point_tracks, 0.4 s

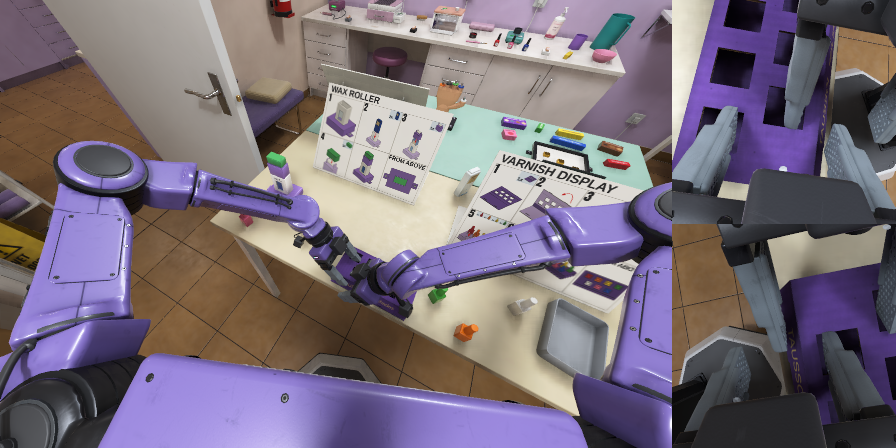R 38 163 615, -46 32 83, 49 -68 54, 60. L 35 125 644, 55 71 43, -49 70 -52, 72. Base. Head 7 55. Camera 1438, 0 -58 -82
0: (377.1, 279.0, 0.515)
1: (342.2, 297.6, 0.593)
2: (356.2, 272.6, 0.636)
10: (322.7, 238.6, 0.592)
11: (339.6, 282.0, 0.621)
12: (355.1, 255.4, 0.668)
base: (0.000, 0.000, 0.000)
head: (0.118, 0.955)

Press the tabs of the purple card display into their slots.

0: (377.1, 278.9, 0.516)
1: (342.2, 297.6, 0.594)
2: (356.2, 272.6, 0.637)
10: (323.1, 237.9, 0.593)
11: (340.8, 280.0, 0.624)
12: (354.7, 256.0, 0.667)
